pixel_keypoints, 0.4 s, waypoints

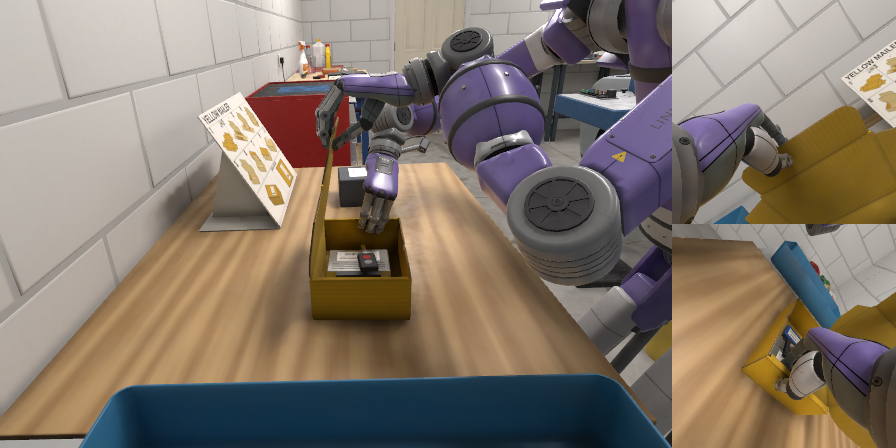R 77 4 877, -22 89 39, -5 39 -92, 3, tips 15 39 124, 21 57 125, 4 57 124, -12 58 121. L -6 -130 676, -52 77 37, 85 50 16, 0, tips 15 -39 123, 21 -51 124, 2 -51 124, -14 -52 122. Base. Camera 1210, -4 -92 -39

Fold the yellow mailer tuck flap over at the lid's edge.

R553423503537504501538510508t506541475i498474486m500489494r501494498 L578307518521394508513380505t507460475i497522487m503511493r502510495 B500500500
